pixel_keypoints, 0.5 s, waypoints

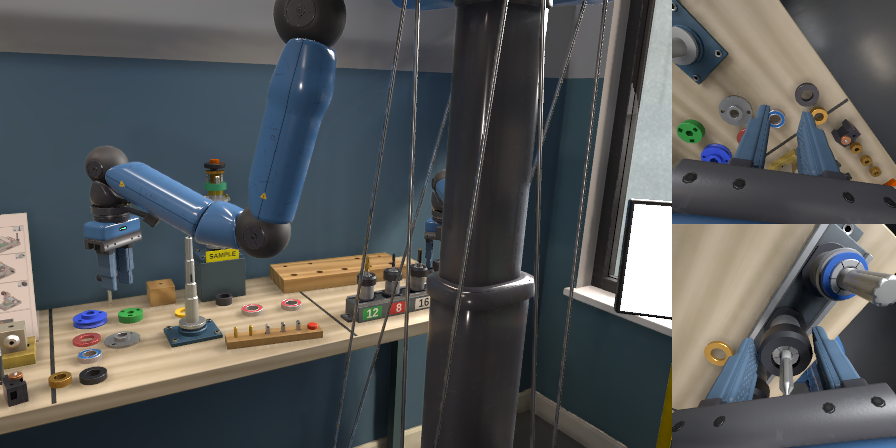R 288 110 1452, -2 97 23, 95 9 -29, 57. L -425 110 1033, -1 97 24, -39 21 -90, 30. Base. Camera 548, 2 -97 -24

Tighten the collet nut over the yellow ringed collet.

R606495500592557496615560504 L277493500 B500500500
